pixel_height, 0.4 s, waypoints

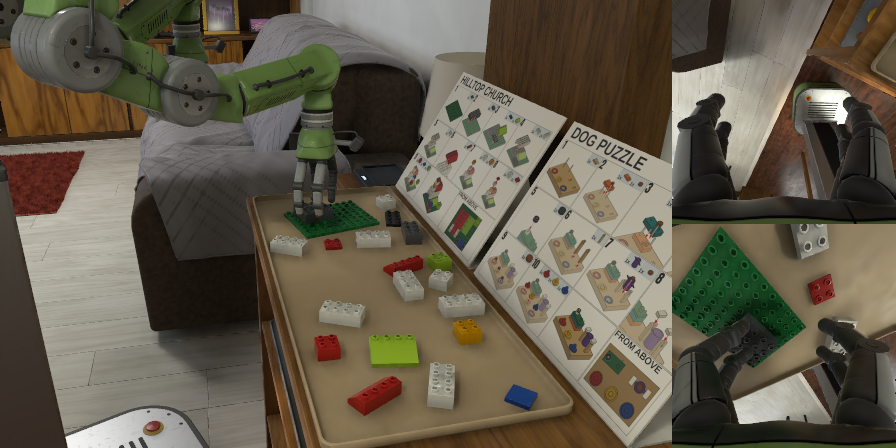R -38 457 1130, -1 100 -7, -24 -7 -97, 76, tips 19 -46 146, 18 46 146, -18 48 147, -18 -48 147. L -332 334 1443, 0 100 0, 56 0 -83, 126, tips 18 74 147, 18 -74 147, -18 -74 147, -18 74 147. Base. Camera 523, 0 41 91, 100 0 0

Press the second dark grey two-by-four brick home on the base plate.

R314208055499474501501t500500500i500500500m500500500r500500500 L192102190500500500500 B500500500
